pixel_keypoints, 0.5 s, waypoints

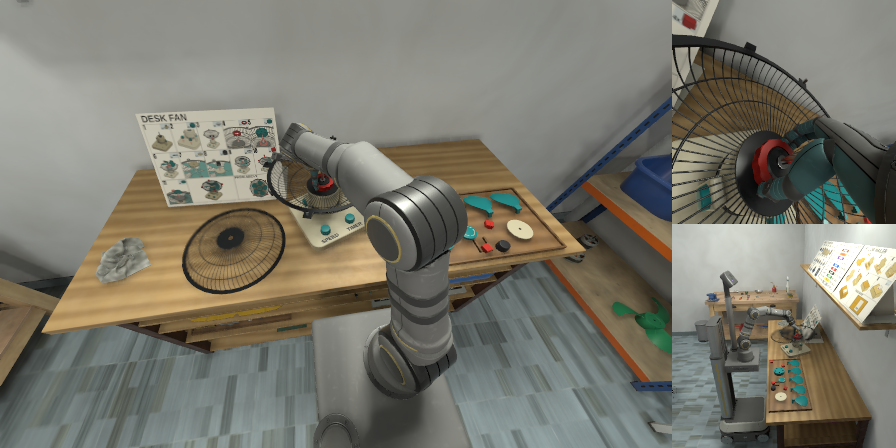R -41 -131 673, -1 61 79, 46 -70 54, 53, tips 13 7 105, 18 72 105, 3 72 105. Base. Head -9 53. Camera 607, 0 -61 -79

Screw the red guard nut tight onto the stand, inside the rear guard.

R483381500476437520494430481t503542487i499473494m501485497
